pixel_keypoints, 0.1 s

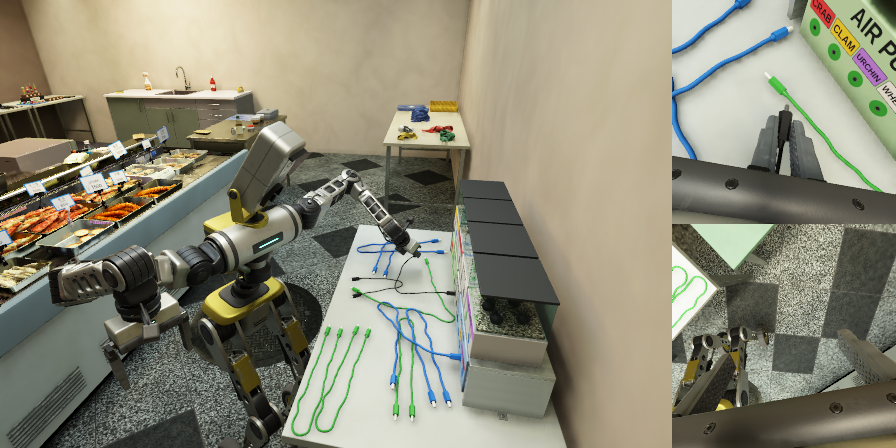R -333 258 720, 2 89 45, -66 35 -66, 110. L 327 121 1578, 56 48 68, 58 36 -73, 13. Base. Camera 911, -2 -89 -45

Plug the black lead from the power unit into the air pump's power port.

R307628500 L565525492582548488579545483 B500500500
